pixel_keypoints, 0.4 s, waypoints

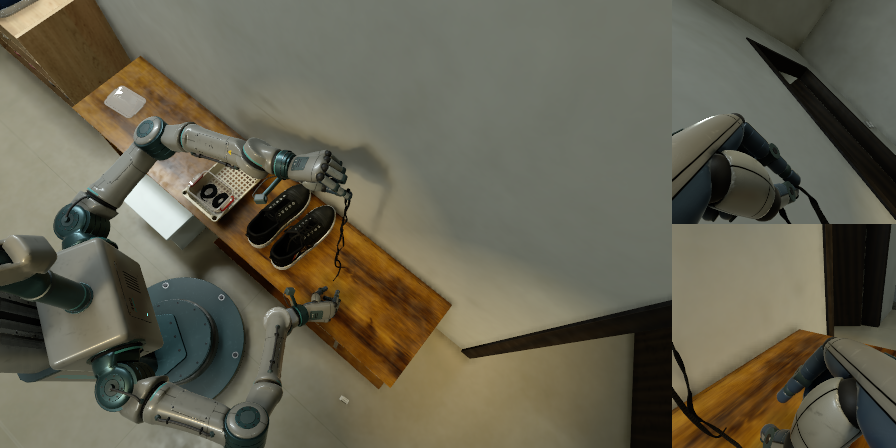R -15 215 1353, 24 -42 88, 96 25 -14, 9, tips 15 27 122, 15 67 123, 6 36 87, -8 32 78, -18 32 70. L 23 -66 909, 84 45 29, -41 18 90, 0, tips 14 -46 123, 23 -52 120, 6 -35 73, -8 -29 64, -17 -31 56. Camera 1849, 4 -35 -94

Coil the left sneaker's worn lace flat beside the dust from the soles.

R486608541t500500500i500500500m500500500r500500499l500500500 L463408504t504480491i497514494m500500499r500500500l500500501
